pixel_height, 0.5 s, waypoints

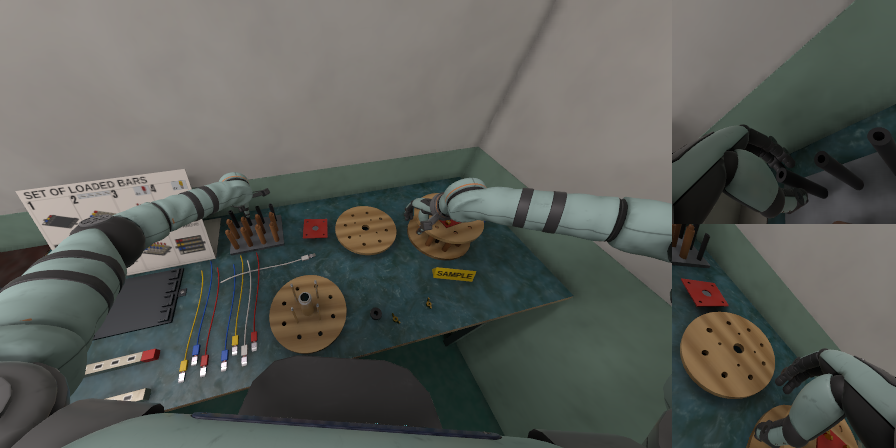R 225 491 417, 0 100 0, -29 0 96, 42, tips 13 12 105, 20 66 105, 6 67 106. L -323 578 548, 0 100 0, 62 0 -78, 24, tips 13 -21 105, 20 -58 105, 6 -58 105. Base. Head 3 49. Camera 663, 0 76 65, 100 0 0

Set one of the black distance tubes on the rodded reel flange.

R413223171500500500501t500499500i500499500m500499500 L244211085500500499482t500490500i500509500m500509500 B500500500
